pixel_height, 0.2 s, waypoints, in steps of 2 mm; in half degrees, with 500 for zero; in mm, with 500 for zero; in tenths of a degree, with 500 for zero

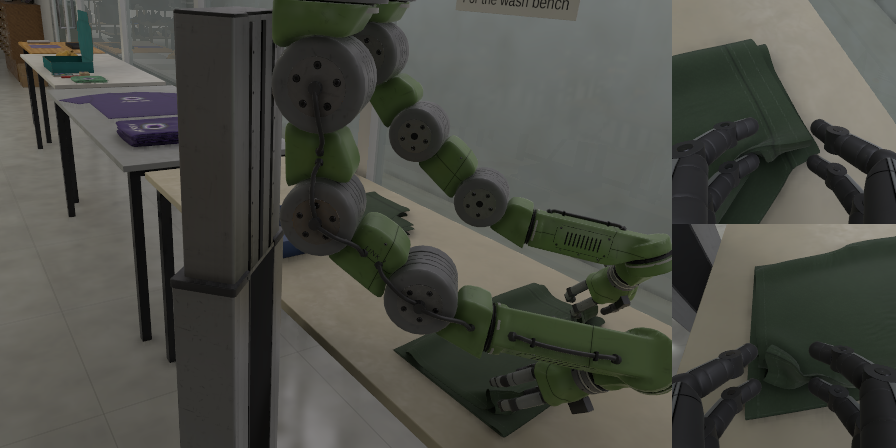R 333 598 793, -41 67 62, 85 3 52, 45, tips 18 -30 147, 18 30 147, -18 30 146, -18 -30 147. L 586 600 1098, 1 77 64, 98 -13 14, 45, tips 18 31 147, 18 -30 147, -18 -31 147, -18 30 147. Base. Camera 1459, 2 38 93, 100 -6 0

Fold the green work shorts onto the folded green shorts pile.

R520376443492500495499t500500500i500500500m500500500r500500500 L592294442494500496501t500500500i500500500m500500500r500500500 B500500500
